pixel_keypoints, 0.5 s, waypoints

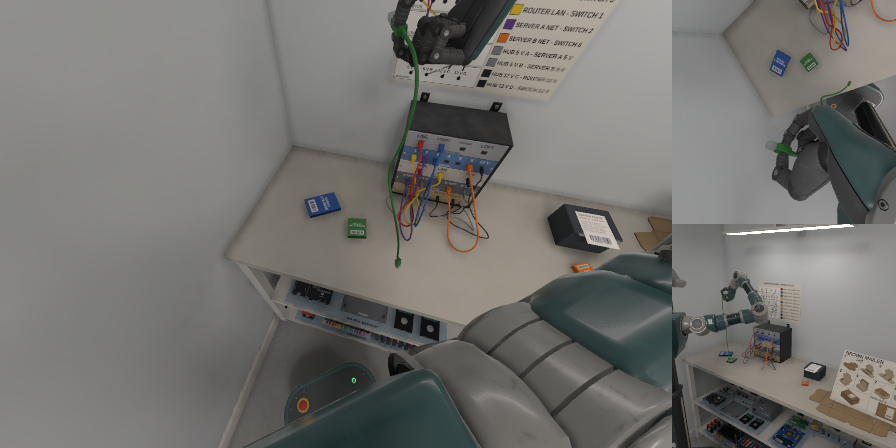R 65 -230 286, -98 15 15, 20 38 90, 0, tips 18 36 106, 20 56 108, 6 45 63, -10 43 56, -22 42 51. Base. Camera 631, 0 -58 -82

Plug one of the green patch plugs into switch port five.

Rt503508497i501492495m500500500r500500500l501499500 B500500500
